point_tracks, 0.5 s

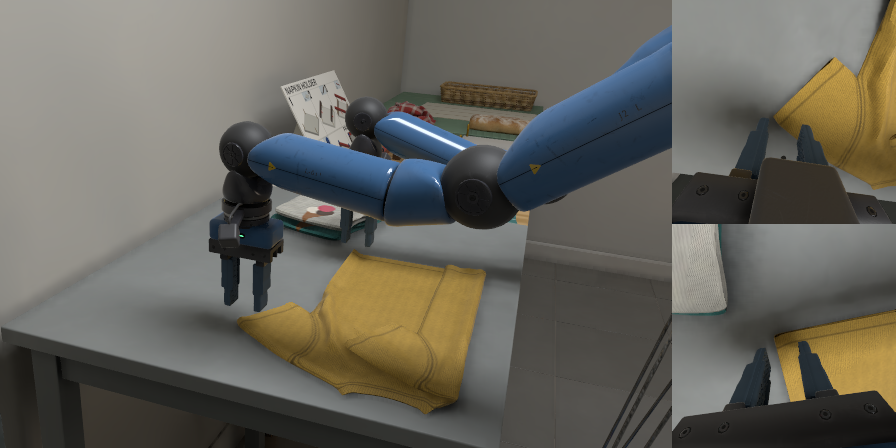R 41 24 1206, -6 94 34, 95 16 -27, 35. L -132 108 945, -6 94 35, 95 16 -27, 36. Base. Camera 480, 6 -94 -34
0: (361.3, 174.0, 1.165)
1: (342.9, 233.3, 1.214)
2: (370.8, 238.0, 1.199)
10: (245.7, 220.1, 0.904)
11: (262.4, 300.3, 0.938)
12: (227.7, 293.0, 0.953)
base: (0.000, 0.000, 0.000)

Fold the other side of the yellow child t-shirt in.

0: (361.3, 180.0, 1.169)
1: (342.9, 238.9, 1.217)
2: (370.8, 243.7, 1.202)
10: (247.3, 227.6, 0.908)
11: (263.9, 307.2, 0.942)
12: (229.3, 299.8, 0.957)
